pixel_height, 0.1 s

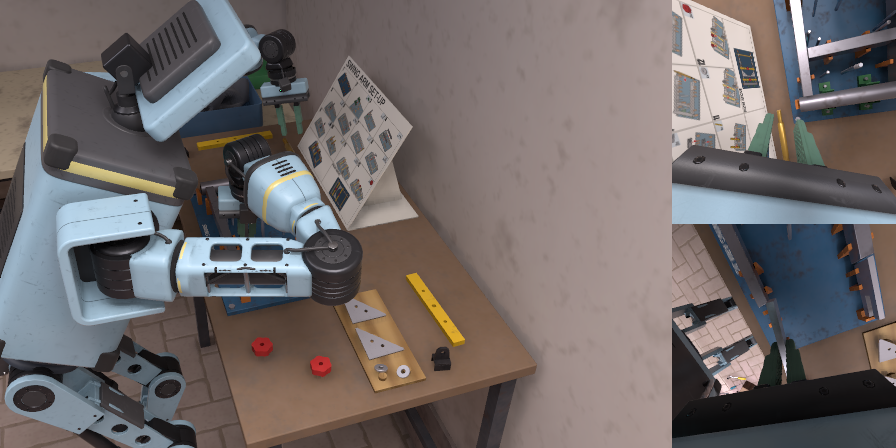R -168 888 1146, -7 99 9, 99 6 15, 8. L -95 861 1555, 16 96 -21, -98 18 7, 29. Base. Camera 1036, 1 60 80, 100 -2 0

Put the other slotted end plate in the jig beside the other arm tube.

R238249121491480492492 L290121163509480511500 B500500500
